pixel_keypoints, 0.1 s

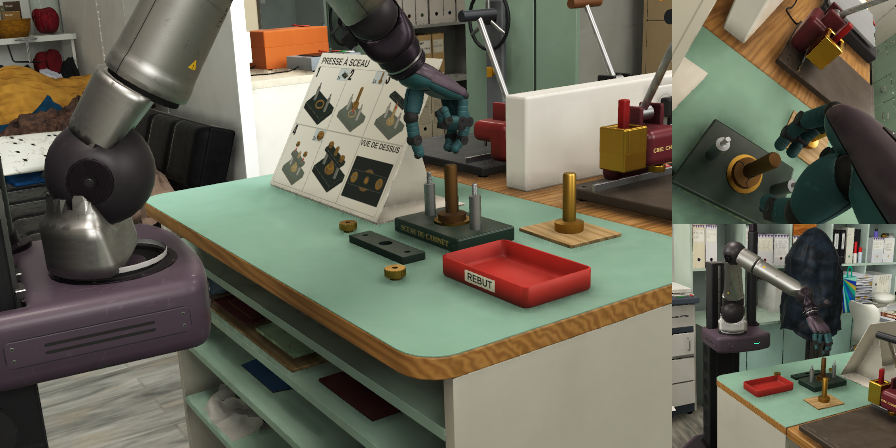R 152 -119 1264, 7 96 27, 87 -19 46, 45, tips 15 17 124, 23 77 125, 6 78 125, -10 40 66, -22 39 59. Camera 382, -7 -96 -27

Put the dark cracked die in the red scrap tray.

R609271509593393508630383509t500500500i500500500m500500500r500500500l500500500
